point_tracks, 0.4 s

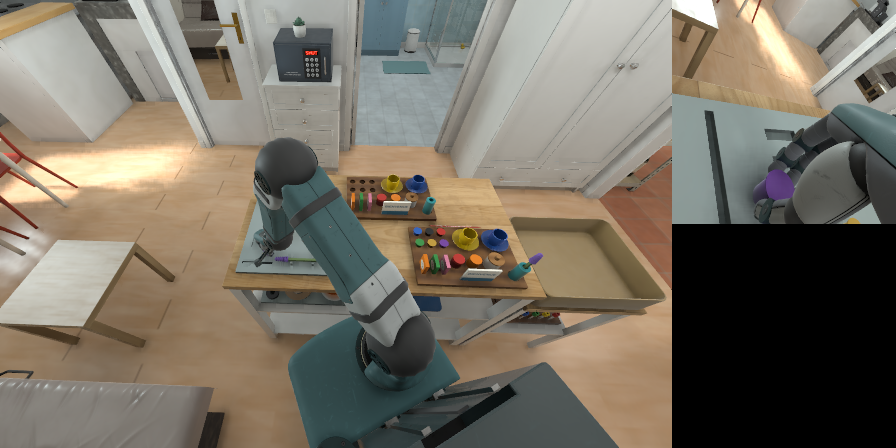R -256 98 935, -3 58 81, -67 -62 42, 22, tips 16 27 124, 22 64 126, 4 64 126. Base. Head -24 53. Camera 1644, 0 -61 -80
0: (259.3, 231.4, 0.837)
1: (269.5, 253.0, 0.926)
2: (263.2, 245.5, 0.944)
3: (0.016, 0.027, 0.124)
4: (0.022, 0.064, 0.126)
5: (0.004, 0.064, 0.126)
base: (0.000, 0.000, 0.000)
head: (-0.416, 0.920)

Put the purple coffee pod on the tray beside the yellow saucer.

0: (258.5, 226.3, 0.819)
1: (267.8, 247.5, 0.911)
2: (263.7, 242.6, 0.922)
3: (0.016, 0.031, 0.123)
4: (0.021, 0.061, 0.125)
5: (0.004, 0.061, 0.125)
